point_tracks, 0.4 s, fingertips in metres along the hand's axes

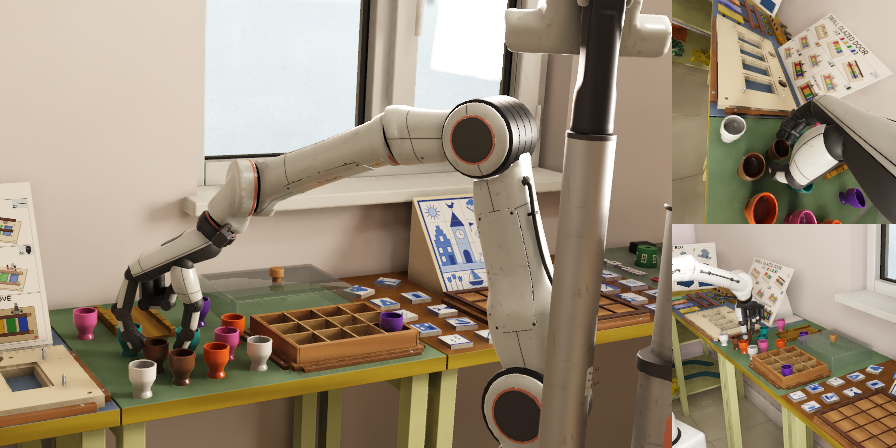R -282 185 1628, -7 97 23, -99 -10 13, 47, tips 22 31 177, 34 99 178, 9 99 178, -14 57 94, -30 55 84. Base. Camera 1382, 4 -97 -22
0: (159.7, 267.0, 1.601)
1: (177.6, 342.1, 1.624)
2: (137.1, 337.3, 1.632)
3 thumb: (0.022, 0.031, 0.177)
4 index: (0.034, 0.099, 0.178)
5 middle: (0.009, 0.099, 0.178)
6 ring: (-0.014, 0.057, 0.094)
7 little: (-0.030, 0.055, 0.084)
base: (0.000, 0.000, 0.000)

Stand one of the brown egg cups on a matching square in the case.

0: (159.2, 267.8, 1.601)
1: (172.9, 342.4, 1.625)
2: (140.7, 338.5, 1.632)
3 thumb: (0.021, 0.038, 0.177)
4 index: (0.034, 0.091, 0.178)
5 middle: (0.009, 0.091, 0.178)
